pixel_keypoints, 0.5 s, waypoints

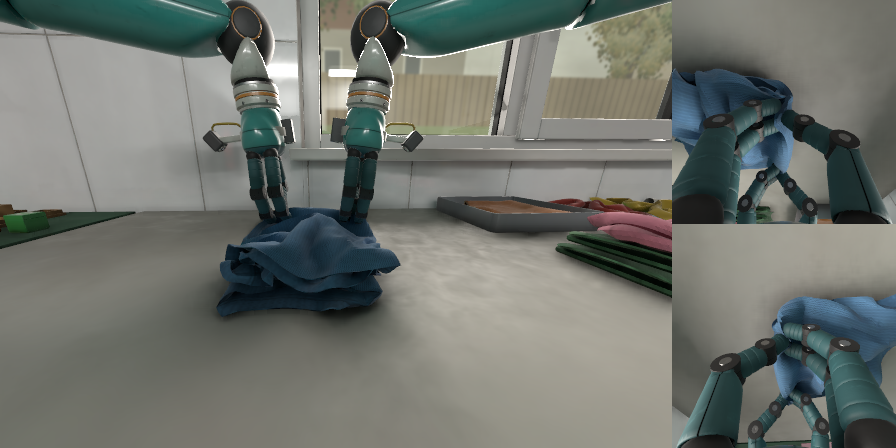R 24 -17 351, -13 96 26, 1 26 -97, 0, tips 0 -3 142, 12 7 144, -12 7 145. L -88 -16 352, 12 96 26, -1 -26 97, 0, tips 0 5 141, 12 -11 145, -12 -9 144. Base. Head 0 15. Camera 911, 0 -97 -26

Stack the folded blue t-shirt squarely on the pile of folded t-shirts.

R531291388516431409517433389t500517490i500486493m500485493 L420292390440432408436433403t500483491i500515493m500514494 B500500500 E501500
